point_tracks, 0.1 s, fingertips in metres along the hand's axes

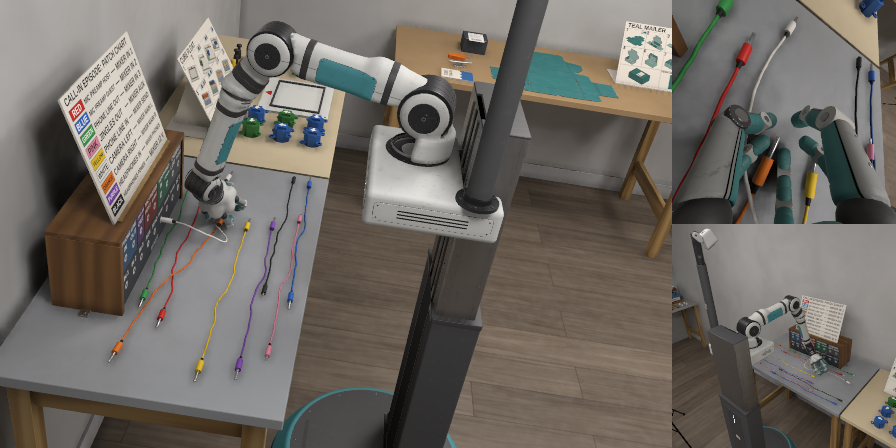R -306 -44 2073, 9 23 97, 82 53 -20, 39, tips 0 -28 146, 27 -9 146, 16 22 146, -16 22 146, -24 -9 146. Camera 1169, 13 -83 -55
0: (214.9, 196.1, 1.956)
1: (217.2, 201.8, 2.079)
2: (234.0, 212.9, 2.067)
3 thumb: (0.000, -0.028, 0.146)
4 index: (0.027, -0.009, 0.146)
5 middle: (0.016, 0.022, 0.146)
6 ring: (-0.016, 0.022, 0.146)
7 little: (-0.024, -0.009, 0.146)

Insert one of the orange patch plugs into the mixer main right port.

0: (213.3, 198.6, 1.948)
1: (215.7, 204.1, 2.070)
2: (232.7, 215.4, 2.058)
6 ring: (-0.017, 0.023, 0.146)
7 little: (-0.026, -0.009, 0.147)
